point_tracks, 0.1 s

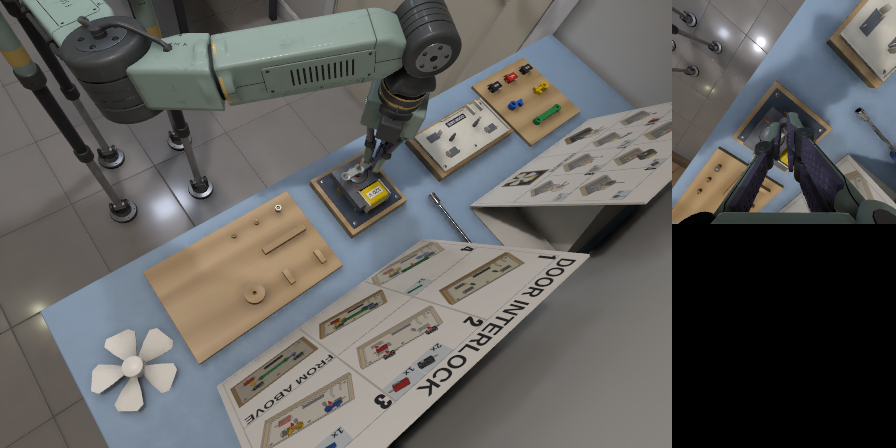R 66 -118 687, -16 42 90, 96 28 4, 6. Camera 642, 16 -41 -90
0: (393.4, 107.5, 0.579)
1: (365.9, 152.3, 0.686)
2: (380.4, 156.6, 0.687)

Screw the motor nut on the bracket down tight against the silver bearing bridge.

0: (393.3, 107.1, 0.579)
1: (368.6, 150.4, 0.689)
2: (377.5, 157.7, 0.685)
